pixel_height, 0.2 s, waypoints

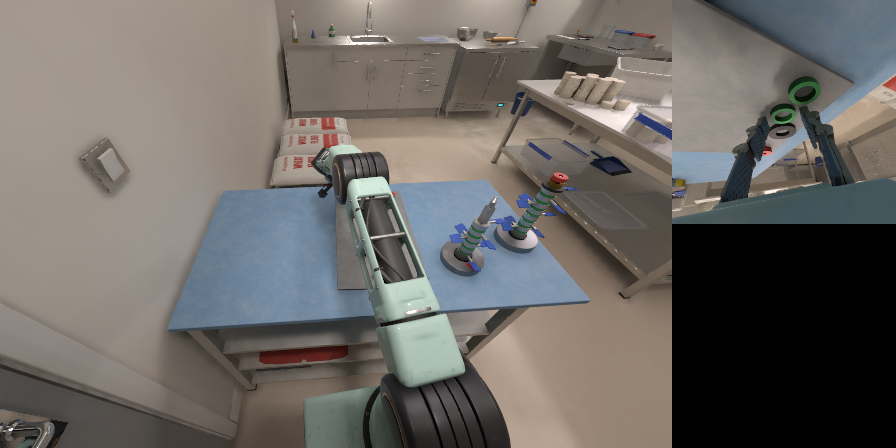R 82 646 805, 42 82 39, -69 0 73, 54. Base. Camera 680, 0 71 71, 100 0 0

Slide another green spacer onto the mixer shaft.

R355196035500500500480 B500500500
